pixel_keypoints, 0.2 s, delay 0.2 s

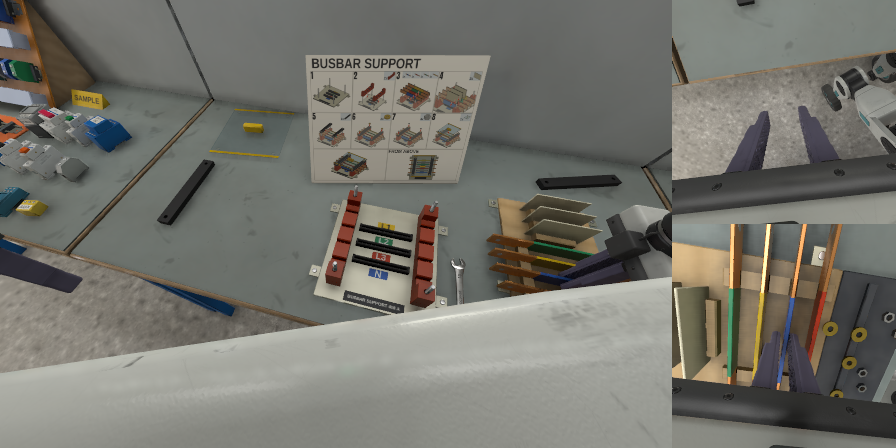R 465 113 462, 0 53 85, -25 82 -51, 12. L -420 80 345, 0 53 85, 97 21 -13, 41. Base. Camera 476, 0 -53 -85

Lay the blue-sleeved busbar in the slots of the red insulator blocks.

R801545491732575486735590499 B500500500
